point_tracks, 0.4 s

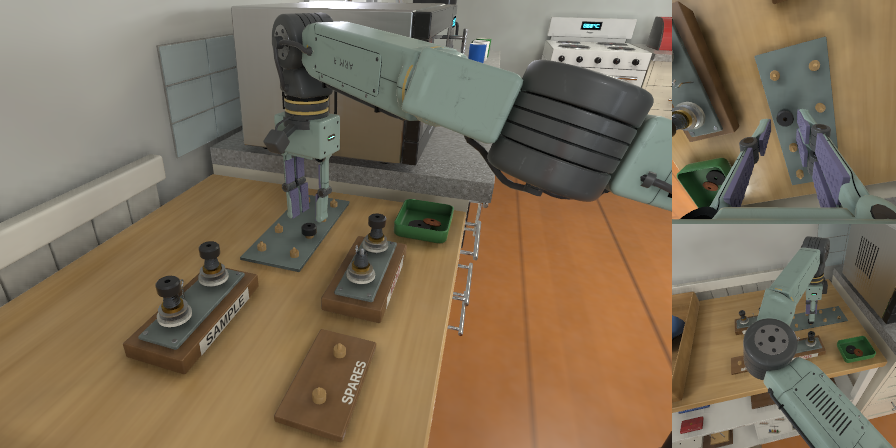R -42 -28 693, 0 88 47, -84 -26 47, 33. Camera 369, 1 -88 -48
0: (306.5, 132.0, 0.636)
1: (322.3, 209.3, 0.680)
2: (295.5, 201.4, 0.705)

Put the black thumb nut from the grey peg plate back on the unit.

0: (306.7, 136.1, 0.639)
1: (321.9, 212.7, 0.684)
2: (295.3, 204.6, 0.709)
